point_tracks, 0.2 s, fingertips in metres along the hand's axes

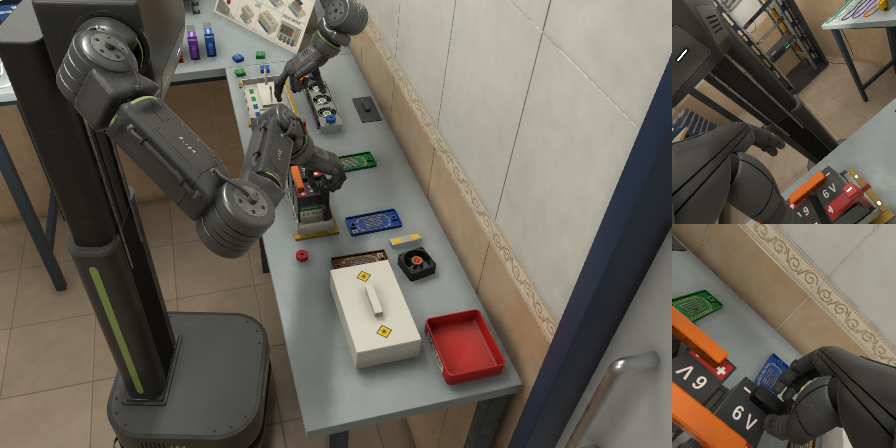R -26 -79 1327, -1 72 69, 97 -16 18, 21, tips 12 23 105, 20 56 105, 5 57 105, -8 34 56, -18 33 50. L -77 -291 1391, -1 72 69, 97 -16 18, 81, tips 12 11 103, 20 -89 104, 6 -90 105, -8 -34 55, -18 -33 50. Base. Camera 1886, 1 -72 -69
0: (322.8, 139.4, 1.243)
1: (313.2, 186.9, 1.323)
2: (332.2, 184.1, 1.330)
3 thumb: (0.012, 0.023, 0.105)
4 index: (0.020, 0.056, 0.105)
5 middle: (0.005, 0.057, 0.105)
6 ring: (-0.008, 0.034, 0.056)
7 little: (-0.018, 0.033, 0.050)
10: (298.5, 42.1, 1.308)
11: (322.3, 89.1, 1.400)
12: (277.9, 94.8, 1.382)
13 thumb: (0.012, 0.011, 0.103)
14 index: (0.020, -0.089, 0.104)
15 middle: (0.006, -0.090, 0.105)
16 ring: (-0.008, -0.034, 0.055)
17 little: (-0.018, -0.033, 0.050)
base: (0.000, 0.000, 0.000)

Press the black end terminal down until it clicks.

0: (322.9, 141.2, 1.247)
1: (315.5, 188.1, 1.327)
2: (330.1, 186.0, 1.333)
3 thumb: (0.012, 0.027, 0.105)
4 index: (0.020, 0.051, 0.105)
5 middle: (0.005, 0.052, 0.105)
6 ring: (-0.008, 0.034, 0.055)
10: (298.6, 42.2, 1.308)
11: (322.4, 89.2, 1.401)
12: (277.9, 94.8, 1.382)
15 middle: (0.005, -0.090, 0.105)
17 little: (-0.017, -0.033, 0.049)
